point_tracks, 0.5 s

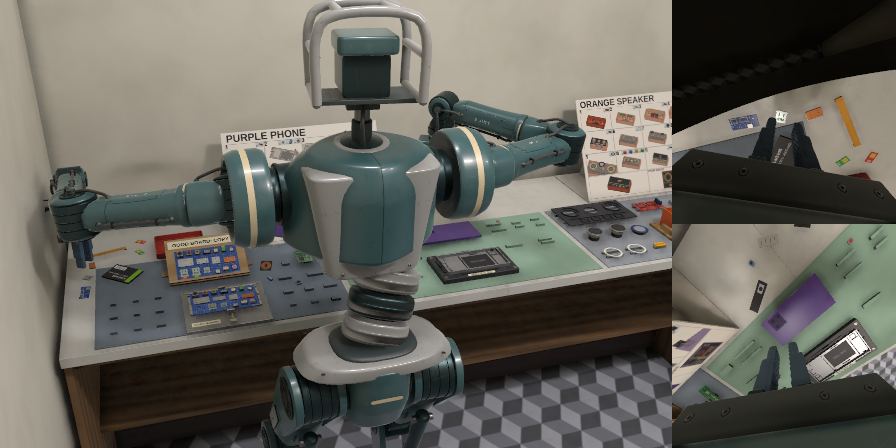R 259 -104 1847, -1 87 48, 97 13 -20, 15. L -601 85 1726, -1 88 48, 22 -46 86, 23. Base. Camera 953, 1 -88 -48
0: (440.0, 138.6, 1.789)
1: (429.2, 181.5, 1.850)
2: (442.8, 183.1, 1.843)
10: (75.9, 214.2, 1.669)
11: (88.4, 254.1, 1.745)
12: (79.1, 263.1, 1.708)
base: (0.000, 0.000, 0.000)

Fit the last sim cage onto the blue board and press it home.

0: (440.0, 138.7, 1.789)
1: (429.2, 181.5, 1.851)
2: (442.8, 183.1, 1.844)
10: (75.4, 220.9, 1.673)
11: (88.1, 260.6, 1.748)
12: (78.7, 269.7, 1.711)
